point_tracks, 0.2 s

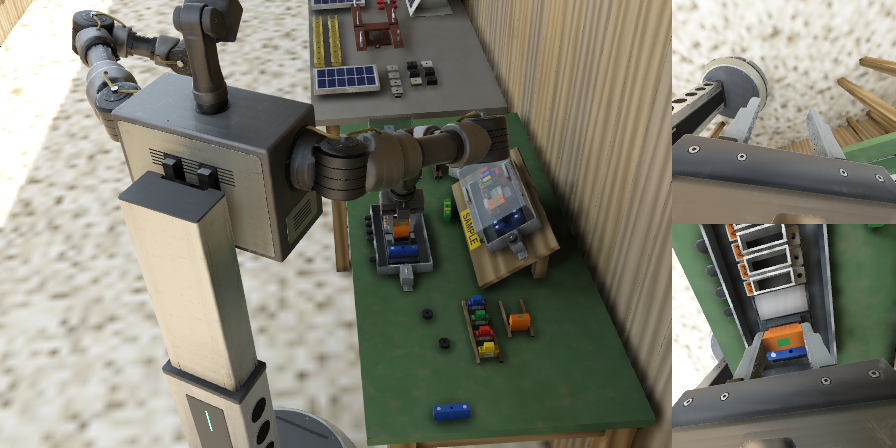R 175 7 1909, 5 67 74, 100 -7 0, 44. L -365 -203 1980, 6 76 65, 57 -56 61, 59. Base. Camera 1329, -5 -76 -65
0: (401.0, 194.6, 1.820)
1: (388.3, 226.6, 1.909)
2: (411.9, 224.9, 1.908)
10: (196.5, 113.2, 1.902)
11: (213.8, 143.3, 2.003)
12: (194.6, 157.2, 1.956)
base: (0.000, 0.000, 0.000)

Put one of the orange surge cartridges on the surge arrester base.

0: (401.0, 196.1, 1.823)
1: (390.1, 227.8, 1.912)
2: (410.1, 226.4, 1.912)
10: (196.5, 113.2, 1.902)
11: (213.8, 143.3, 2.003)
12: (194.6, 157.2, 1.955)
